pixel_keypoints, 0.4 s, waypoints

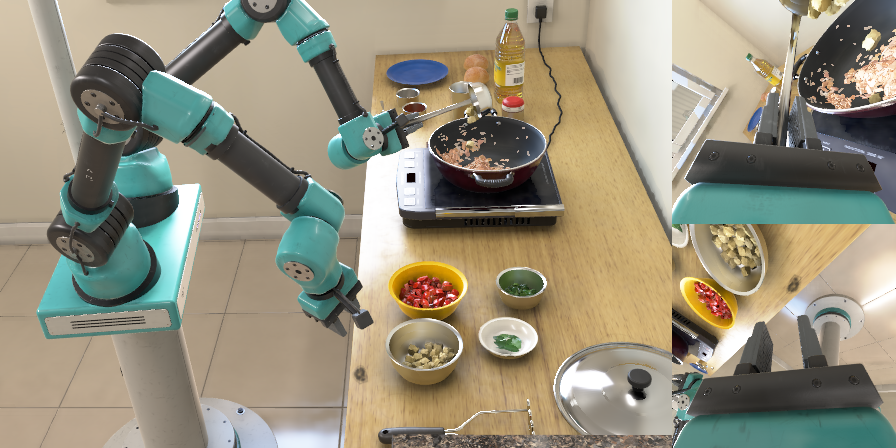R 13 162 1415, 31 63 71, -63 70 -34, 32. L 181 -241 1938, 80 -39 46, 37 92 13, 16. Camera 1098, -8 -83 -55

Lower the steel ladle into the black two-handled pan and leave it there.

R484578500 L541398515581363505576352507
